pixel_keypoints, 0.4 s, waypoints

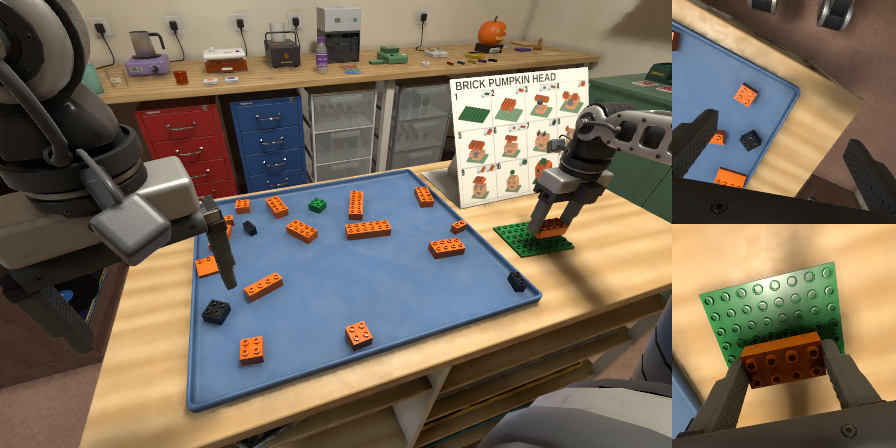R 436 0 625, 0 78 62, 97 -14 17, 62. L -158 70 275, 0 78 62, -84 34 -43, 110. Base. Camera 1224, 0 -78 -62

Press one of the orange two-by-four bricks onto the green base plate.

R732413516690494517719487513 B500500500
